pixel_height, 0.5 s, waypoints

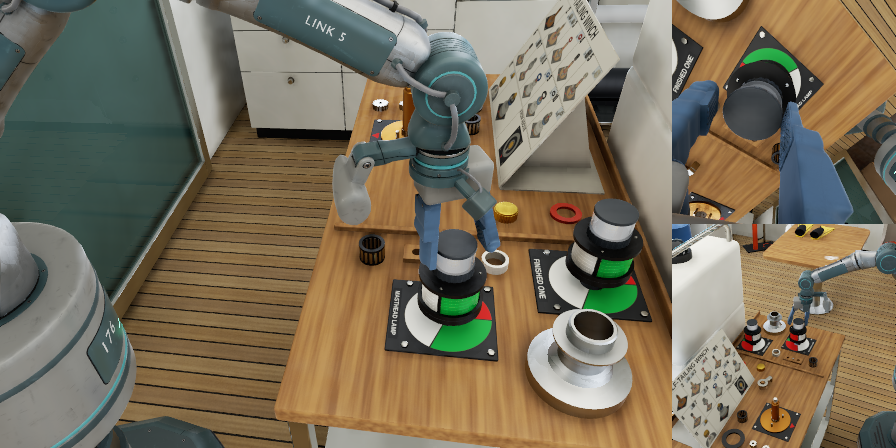R 96 493 516, 0 100 0, -97 0 -23, 68. Camera 634, -4 64 77, 100 7 0

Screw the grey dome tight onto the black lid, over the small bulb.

R449264141501390501500
